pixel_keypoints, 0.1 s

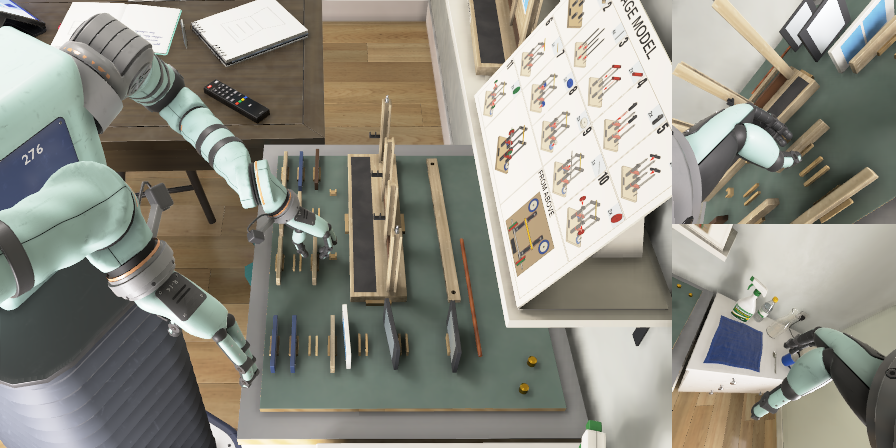R -131 133 748, 0 65 76, 85 40 -34, 81, tips 13 -10 103, 18 89 104, 3 90 105. L -42 55 1355, 0 65 76, -100 1 -1, 19, tips 13 -24 105, 17 -56 105, 3 -55 105. Base. Camera 1106, 0 -65 -76

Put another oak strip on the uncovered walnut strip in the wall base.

R358586500 L475486506470547506485547506t500495500i500505500m500505500 B500500500
